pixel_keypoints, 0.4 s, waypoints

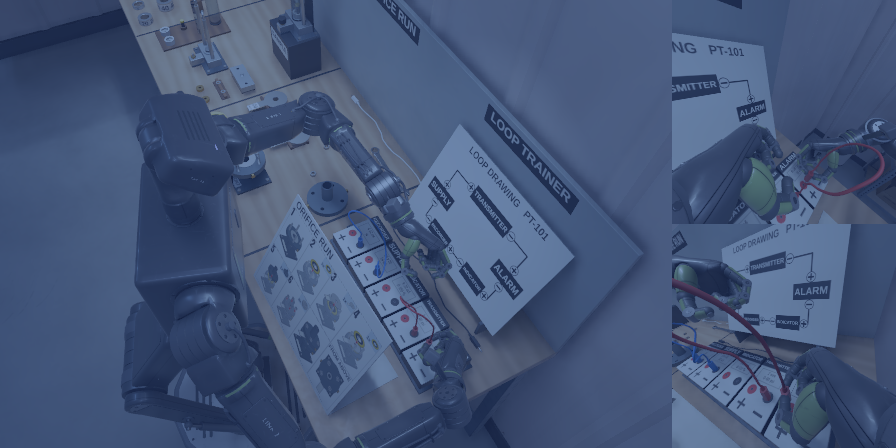R 210 271 1272, -46 -10 88, 78 -51 36, 2, tips 14 34 106, 19 58 107, 6 45 62, -10 43 56, -22 42 51. L 197 126 1233, -6 99 11, -100 -7 4, 17, tips 17 -25 107, 17 -69 108, 6 -44 74, -10 -40 66, -22 -39 60. Base. Camera 1294, -1 -57 -82

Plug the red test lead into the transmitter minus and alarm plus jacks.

R620695505586679507591673506t502511496i503487490m500500500r500500500l500500500 L590503500577581500596583500t500501500i500500500m500500499r500500500l500500500 B500500500
